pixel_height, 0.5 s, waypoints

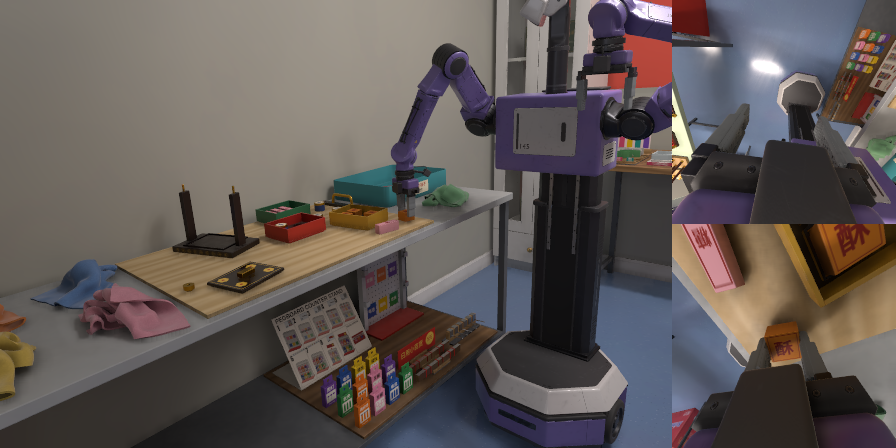R 219 462 1680, 0 100 0, -50 0 86, 42. L 649 100 1214, 0 100 0, -70 0 72, 94. Base. Camera 510, -2 28 96, 100 8 0

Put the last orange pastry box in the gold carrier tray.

R387197106501481500490 L603104409 B500500500
